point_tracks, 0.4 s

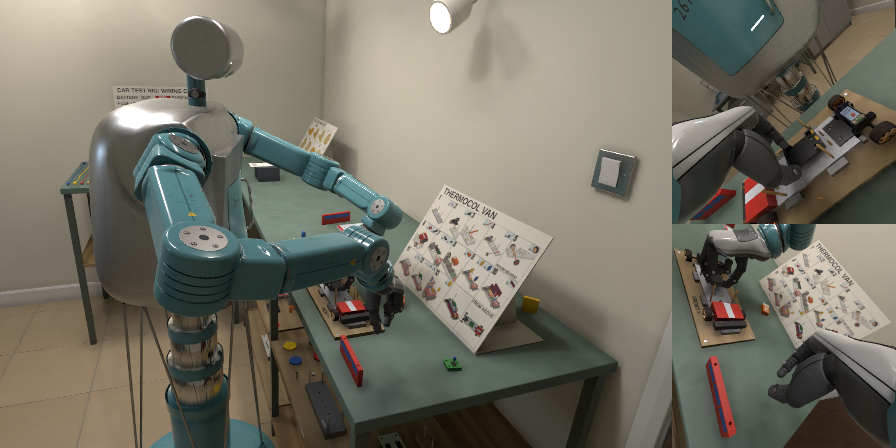R 92 197 882, -4 94 35, 65 -24 72, 7, tips 15 31 125, 15 62 126, 6 44 74. L 8 157 1144, -5 94 34, 95 -7 31, 17, tips 15 -25 124, 15 -68 125, 6 -45 62. Base. Camera 600, 4 -94 -35
0: (386.5, 267.8, 0.840)
1: (377.9, 325.5, 0.872)
2: (385.7, 320.0, 0.891)
3: (0.015, 0.031, 0.125)
4: (0.015, 0.062, 0.126)
5: (0.006, 0.044, 0.074)
10: (340.4, 241.0, 1.103)
11: (344.9, 283.6, 1.150)
12: (331.3, 285.2, 1.138)
13: (0.015, -0.025, 0.124)
14: (0.015, -0.068, 0.125)
15: (0.006, -0.045, 0.062)
base: (0.000, 0.000, 0.000)

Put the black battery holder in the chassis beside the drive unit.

0: (386.5, 267.8, 0.840)
1: (377.8, 325.5, 0.872)
2: (385.7, 320.0, 0.891)
4: (0.015, 0.063, 0.126)
5: (0.006, 0.044, 0.073)
10: (340.3, 244.0, 1.105)
11: (342.2, 286.7, 1.150)
12: (334.4, 287.7, 1.143)
13: (0.016, -0.036, 0.122)
14: (0.017, -0.057, 0.123)
15: (0.006, -0.045, 0.063)
